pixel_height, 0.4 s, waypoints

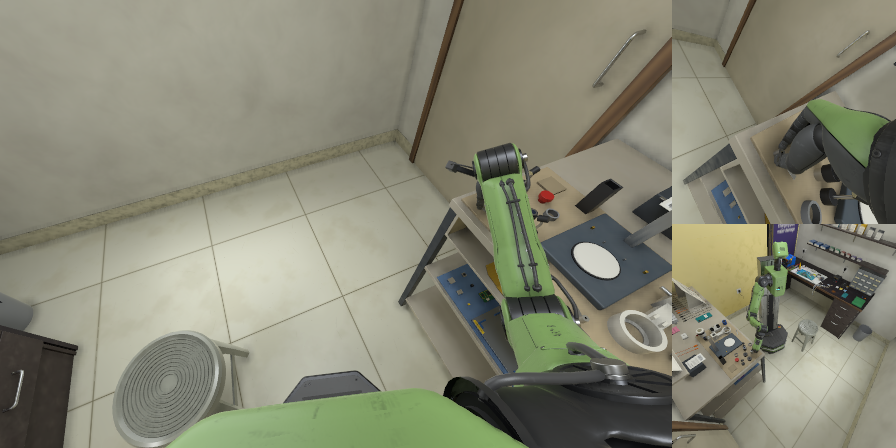R 385 547 455, 13 99 -11, 63 0 77, 0, tips 15 35 124, 16 58 126, 7 44 70, -10 40 62. Base. Camera 574, 0 82 58, 100 0 0

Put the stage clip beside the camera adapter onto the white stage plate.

R484201038501502499499t501505499i501494498m500500495r500501497 B500500501
